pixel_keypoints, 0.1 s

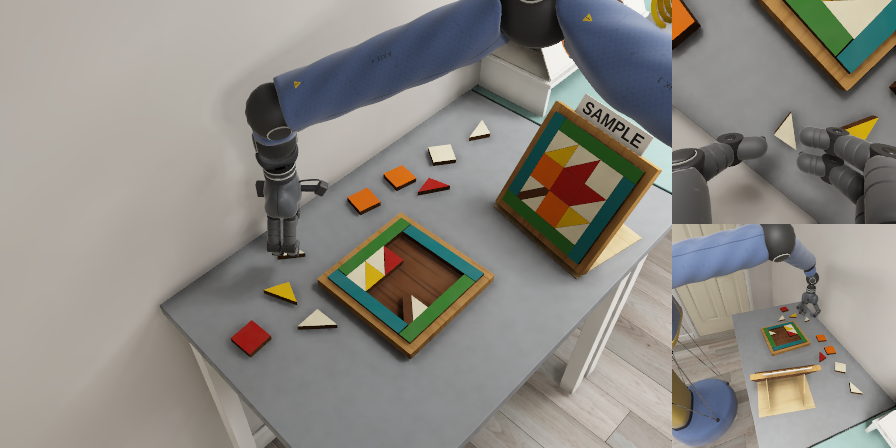R -93 27 1324, 5 67 74, -11 74 -66, 32, tips 0 -29 158, 15 25 159, -15 25 159. Base. Camera 1045, -6 -67 -74

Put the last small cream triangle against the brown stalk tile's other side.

R446463504453511503454536505t500502500i500501501m500501501 B500500500
